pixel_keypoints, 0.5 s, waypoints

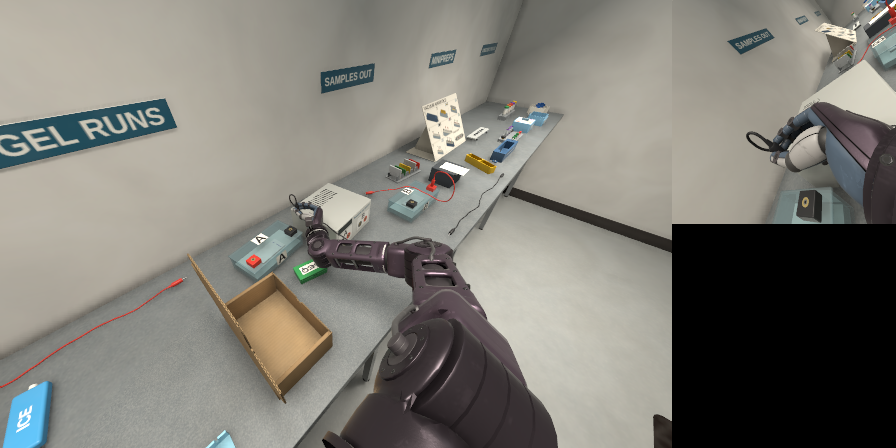R -117 -50 758, -80 -37 47, 60 -51 61, 8, tips 12 27 105, 19 48 105, 6 48 105, -8 36 47, -18 35 42. Base. Head -50 40. Camera 613, 0 -76 -65

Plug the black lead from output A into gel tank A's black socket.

R483514523452495525456490517t502514496i499493497m499495498r500500500l500500500 B500500500
